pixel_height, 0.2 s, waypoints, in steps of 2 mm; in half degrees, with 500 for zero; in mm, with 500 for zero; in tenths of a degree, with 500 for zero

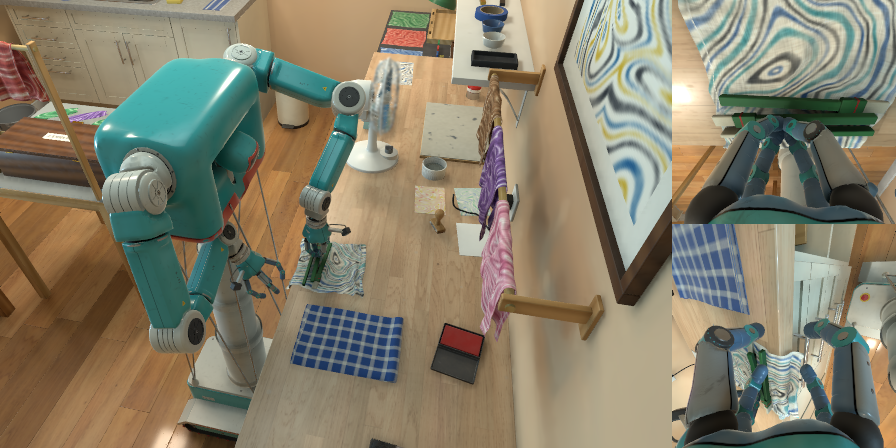R -187 1056 864, 57 82 -11, -41 40 82, 58, tips 0 -36 123, 36 0 123, 0 36 123, -36 0 123. L -61 1069 1003, 0 100 0, 55 0 -83, 0, tips 0 6 124, 7 0 124, 0 -6 124, -7 0 124. Base. Camera 2011, 0 69 73, 100 1 0

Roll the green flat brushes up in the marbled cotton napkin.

R271284478500500501499t500500500i500500500m500499500r500500500 L316248477499498500504t500504499i503500498m500497498r497500498 B500500500
